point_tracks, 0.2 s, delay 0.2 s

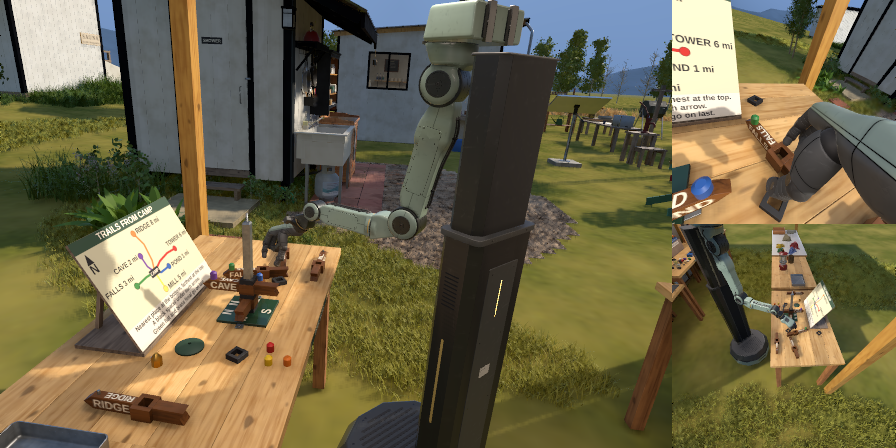R -243 126 1569, -35 93 10, -64 -31 70, 40, tips 19 16 148, 20 97 150, 8 53 90, -13 48 80. Base. Camera 740, 5 -94 -33
0: (280.6, 226.8, 1.557)
1: (274.2, 259.8, 1.548)
2: (265.6, 253.8, 1.590)
3: (0.019, 0.016, 0.148)
4: (0.020, 0.097, 0.150)
5: (0.008, 0.053, 0.090)
6: (-0.013, 0.048, 0.080)
base: (0.000, 0.000, 0.000)

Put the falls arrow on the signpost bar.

0: (283.4, 228.0, 1.557)
1: (271.4, 259.4, 1.549)
2: (267.0, 252.7, 1.600)
